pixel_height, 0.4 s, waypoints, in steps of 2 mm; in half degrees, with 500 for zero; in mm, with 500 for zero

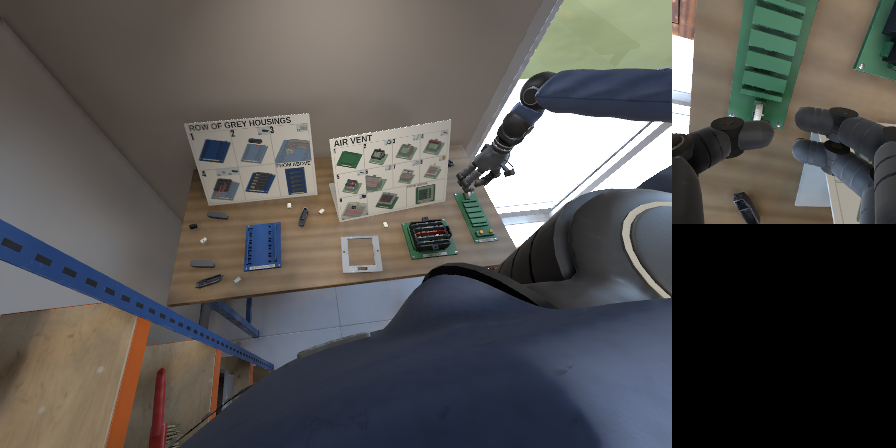R 483 772 643, -9 100 -3, -95 -9 -31, 16, tips 0 -20 159, 15 18 160, -15 18 160. Camera 1720, 0 85 53, 100 1 0

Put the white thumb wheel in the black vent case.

R473185462500521500499t500500500i500500500m500500500
